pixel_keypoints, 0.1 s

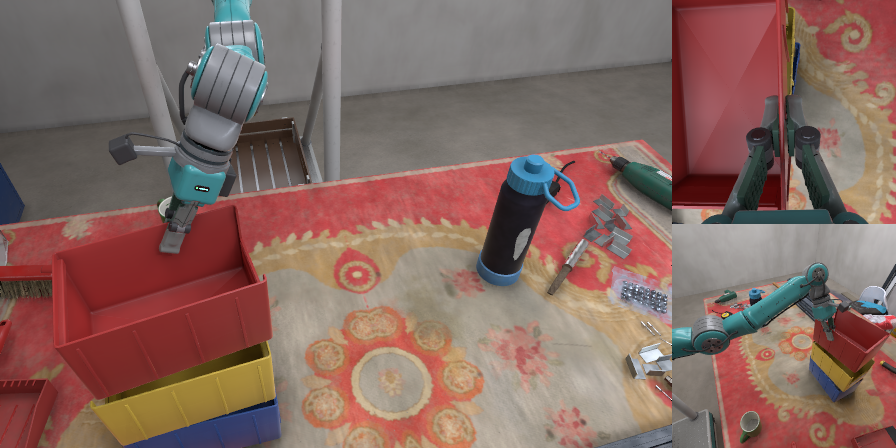R -226 22 680, -44 79 43, -40 -60 69, 3. Camera 853, 0 -72 -69

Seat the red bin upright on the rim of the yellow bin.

R364424513336538513334526509
